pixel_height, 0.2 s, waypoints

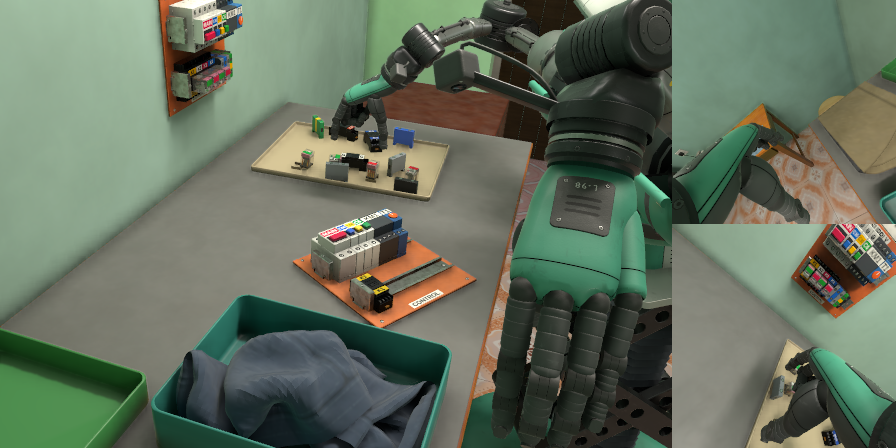R 67 502 1201, 0 100 0, -95 -1 32, 60, tips 15 -4 125, 15 98 125, 6 44 74, -10 40 66, -21 39 60. L 143 302 339, 1 100 -1, 34 0 94, 96, tips 15 12 123, 21 -106 124, 4 -106 125, -13 -107 122, -28 -104 102. Base. Camera 628, 2 50 86, 100 -4 0

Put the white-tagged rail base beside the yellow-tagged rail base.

R356126125500489500499t500500500m500500500l500500500 L522361326500500500500 B500500500
